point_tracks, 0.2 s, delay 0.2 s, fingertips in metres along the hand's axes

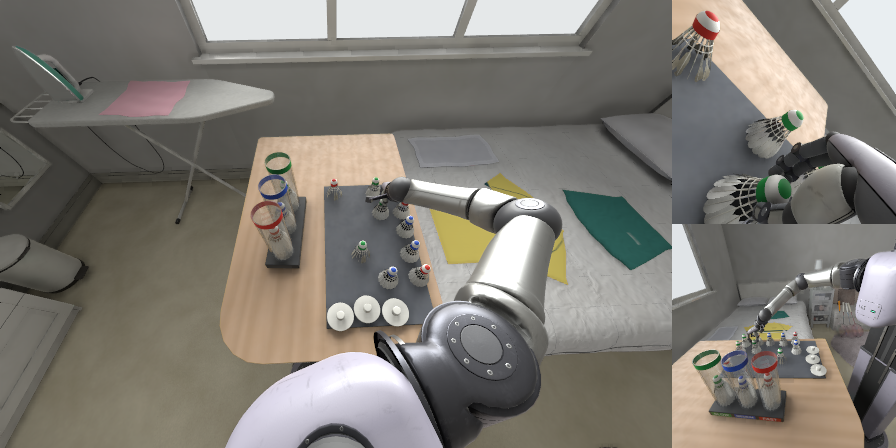R 175 -83 826, 0 54 84, 7 -84 54, 22, tips 13 20 105, 20 55 105, 5 54 106, -9 34 55. Base. Head -21 57. Camera 733, 0 -54 -84
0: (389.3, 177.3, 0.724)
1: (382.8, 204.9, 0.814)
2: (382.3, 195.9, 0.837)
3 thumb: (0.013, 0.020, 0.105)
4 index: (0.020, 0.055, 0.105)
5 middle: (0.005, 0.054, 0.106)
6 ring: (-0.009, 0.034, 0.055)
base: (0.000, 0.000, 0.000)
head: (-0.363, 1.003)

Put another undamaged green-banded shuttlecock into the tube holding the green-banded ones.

0: (386.7, 168.2, 0.692)
1: (380.2, 196.4, 0.786)
2: (379.7, 190.6, 0.800)
3 thumb: (0.013, 0.025, 0.104)
4 index: (0.019, 0.054, 0.105)
5 middle: (0.005, 0.051, 0.105)
